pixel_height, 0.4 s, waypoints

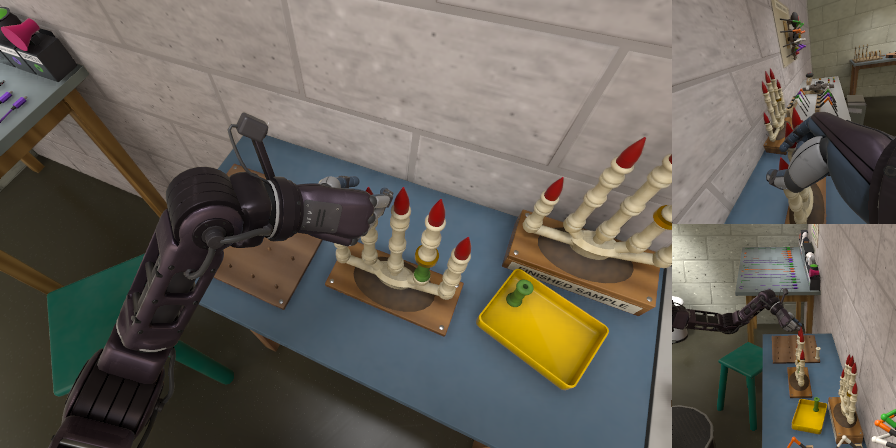R 6 408 290, 36 61 70, 89 0 -45, 16, tips 13 19 104, 13 60 105, 6 36 62, -8 34 55, -18 33 50. Base. Camera 672, -7 86 51, 100 8 0

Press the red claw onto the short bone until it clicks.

R370166268505500498499t500500500i500500500m500500500r500500500l500500500 B500500500
